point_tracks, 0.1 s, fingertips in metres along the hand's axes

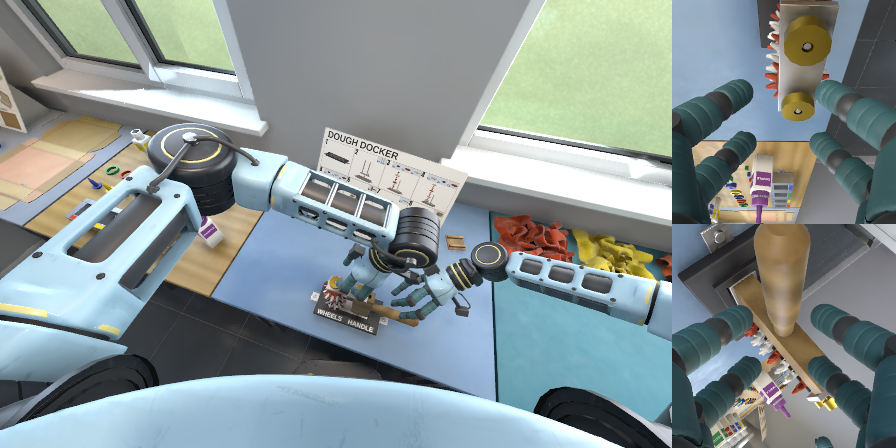R 159 194 579, -78 51 36, -26 25 -93, 32, tips 18 -25 131, 19 23 131, -19 24 130, -19 -23 131. L 34 115 520, -35 43 83, -31 78 -54, 35, tips 19 26 131, 19 -26 131, -19 -26 131, -19 25 131. Base. Camera 704, 0 -56 -83
0: (445.8, 281.1, 0.536)
1: (399.7, 296.2, 0.603)
2: (399.5, 308.2, 0.554)
3 thumb: (0.018, -0.025, 0.131)
4 index: (0.019, 0.023, 0.131)
5 middle: (-0.019, 0.024, 0.130)
6 ring: (-0.019, -0.023, 0.131)
10: (377.8, 258.4, 0.420)
11: (346.9, 286.5, 0.505)
12: (353.9, 263.9, 0.535)
13 thumb: (0.019, 0.026, 0.131)
14 index: (0.019, -0.026, 0.131)
15 middle: (-0.019, -0.026, 0.131)
16 ring: (-0.019, 0.025, 0.131)
base: (0.000, 0.000, 0.000)

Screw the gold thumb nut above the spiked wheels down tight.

0: (443.9, 259.7, 0.518)
1: (400.2, 278.0, 0.597)
2: (399.5, 291.7, 0.548)
3 thumb: (0.019, -0.025, 0.131)
4 index: (0.019, 0.025, 0.132)
5 middle: (-0.019, 0.026, 0.130)
6 ring: (-0.019, -0.024, 0.132)
10: (365.3, 235.6, 0.445)
11: (343.7, 277.0, 0.514)
12: (337.4, 254.8, 0.545)
14 index: (0.019, -0.026, 0.132)
15 middle: (-0.019, -0.026, 0.130)
